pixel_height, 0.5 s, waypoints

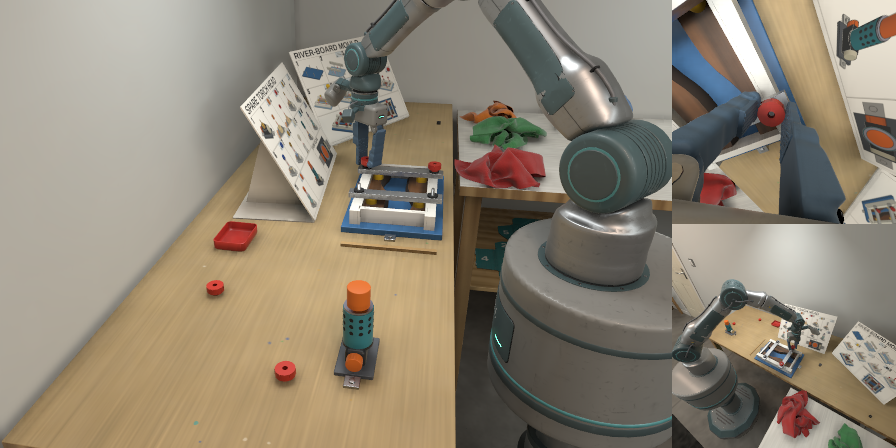R 66 521 1296, 0 100 -1, -63 0 78, 30. Base. Camera 598, 0 48 88, 100 0 0

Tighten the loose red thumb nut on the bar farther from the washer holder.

R369158078501635499470 B500500500
